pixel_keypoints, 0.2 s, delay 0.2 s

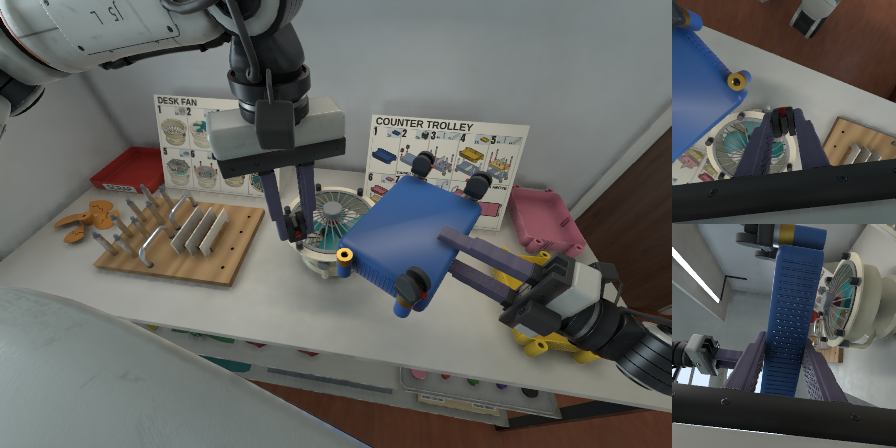R 167 36 401, -79 -46 40, -1 67 74, 44. L -59 3 369, -1 66 75, -94 26 -24, 27. Base. Head 23 48. Camera 598, 0 -67 -74

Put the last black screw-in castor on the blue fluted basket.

R688597499611516506600547489 L502336243491495299511472324 B500500500
